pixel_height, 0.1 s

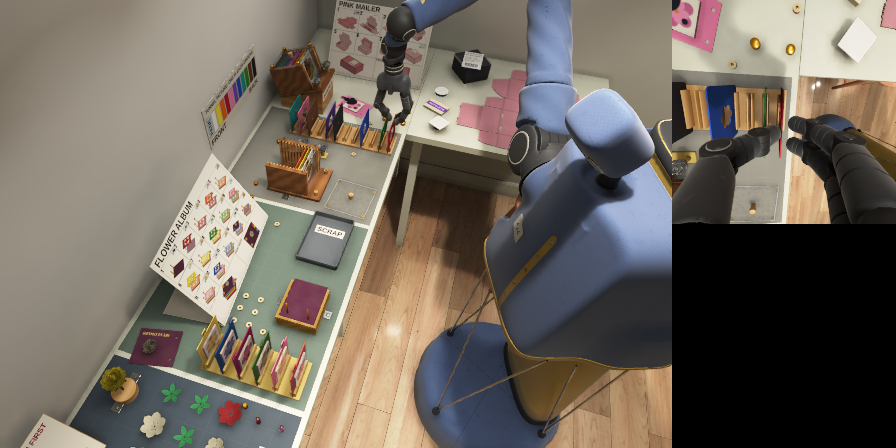R 203 1068 1314, 9 100 -3, 95 -10 -31, 7, tips 0 -16 176, 15 15 178, -15 14 178. Base. Camera 1204, 1 78 62, 100 -1 0

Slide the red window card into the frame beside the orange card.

R392119121500500500501t500500500i500500500m500499500 B500500500
